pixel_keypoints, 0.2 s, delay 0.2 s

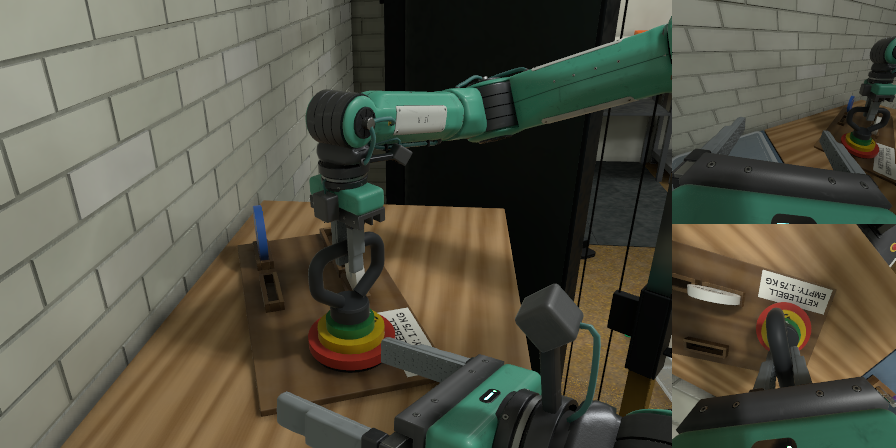R 19 52 810, 6 91 42, 61 30 -73, 21. L 11 115 409, -77 -13 62, 63 -15 76, 110. Base. Camera 558, -5 -91 -42

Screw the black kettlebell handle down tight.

R506438500500542512522565488 L669822500 B500500500
